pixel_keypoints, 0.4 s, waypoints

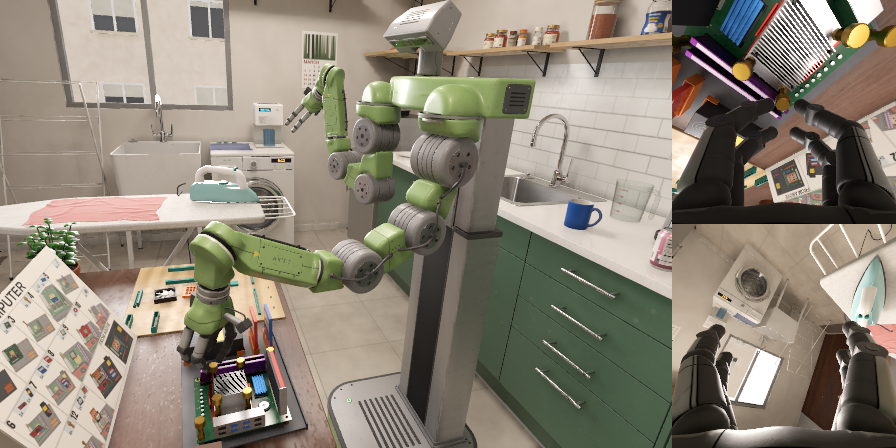R -134 -424 1601, -48 34 81, -56 60 -58, 126, tips 18 -74 147, 18 74 147, -18 74 147, -18 -74 147. L -260 268 806, -20 90 38, -46 26 -85, 21, tips 19 18 146, 18 -19 147, -18 -15 145, -18 15 145. Base. Camera 1381, 4 -94 -34

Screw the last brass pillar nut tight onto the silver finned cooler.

R479314500t500500500m500500500r500500500 L374623504369713485367696480t500500500i500501500m500496501r500504501 B500500500
